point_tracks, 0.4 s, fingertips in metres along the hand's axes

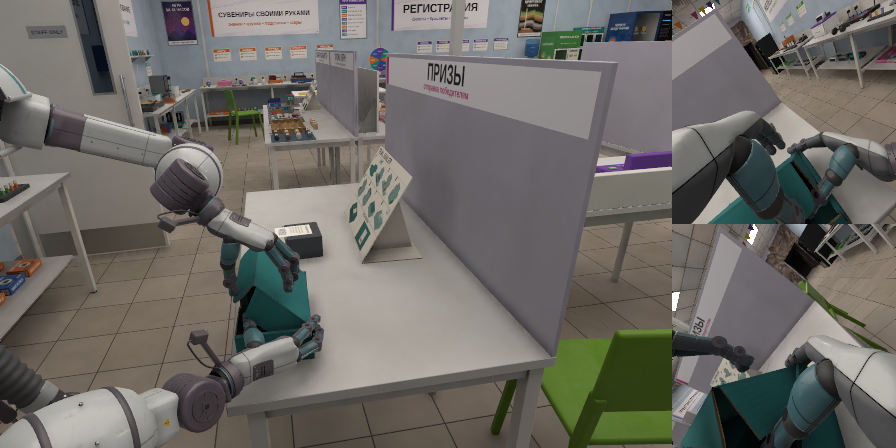R -115 206 890, 1 -33 94, 100 9 2, 119, tips 21 -14 152, 30 130 153, 5 132 154. L -153 125 863, 14 91 38, -99 12 7, 93, tips 21 0 153, 30 -114 155, 6 -114 154. Base. Camera 1400, -3 -92 -39
0: (271.7, 356.2, 0.777)
1: (247.8, 317.8, 0.889)
2: (313.4, 323.3, 0.891)
3 thumb: (0.021, -0.014, 0.152)
4 index: (0.030, 0.130, 0.153)
5 middle: (0.005, 0.132, 0.154)
10: (247.5, 231.2, 0.817)
11: (233.4, 287.2, 0.867)
12: (287.4, 281.1, 0.859)
13 thumb: (0.021, 0.000, 0.153)
14 index: (0.030, -0.114, 0.155)
15 middle: (0.006, -0.114, 0.154)
base: (0.000, 0.000, 0.000)

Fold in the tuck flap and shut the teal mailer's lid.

0: (271.5, 355.3, 0.776)
1: (247.6, 316.9, 0.889)
2: (313.2, 323.3, 0.891)
3 thumb: (0.029, -0.012, 0.152)
4 index: (0.030, 0.130, 0.154)
5 middle: (0.006, 0.130, 0.154)
10: (252.5, 240.7, 0.827)
11: (243.3, 296.6, 0.878)
12: (295.7, 287.0, 0.867)
13 thumb: (0.022, 0.000, 0.153)
